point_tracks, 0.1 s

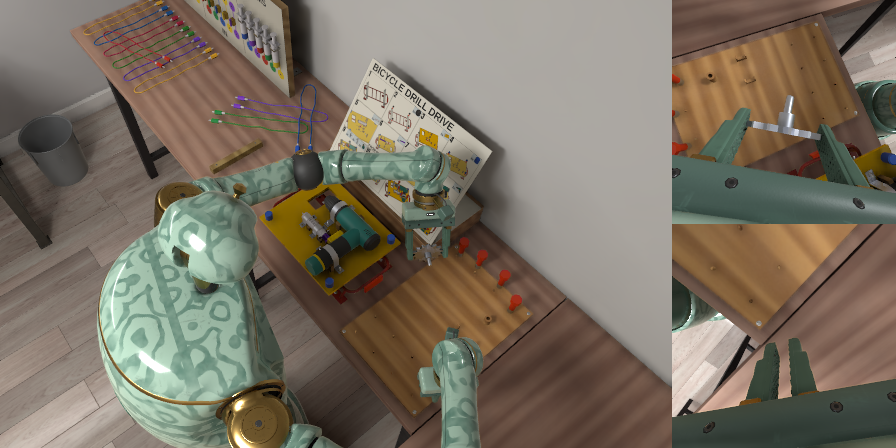R 224 369 1243, 0 56 83, 100 -7 5, 12. L 210 66 1329, 5 91 41, -100 7 -4, 70. Base. Camera 1349, 0 -56 -83
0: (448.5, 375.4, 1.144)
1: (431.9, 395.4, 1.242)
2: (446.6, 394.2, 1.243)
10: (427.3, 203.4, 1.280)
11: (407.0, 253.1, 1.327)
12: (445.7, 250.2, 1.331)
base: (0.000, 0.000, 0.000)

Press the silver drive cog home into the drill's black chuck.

0: (448.4, 375.3, 1.143)
1: (431.8, 395.4, 1.242)
2: (446.5, 394.2, 1.243)
10: (427.3, 203.2, 1.280)
11: (409.2, 252.9, 1.327)
12: (443.6, 250.3, 1.330)
base: (0.000, 0.008, 0.095)
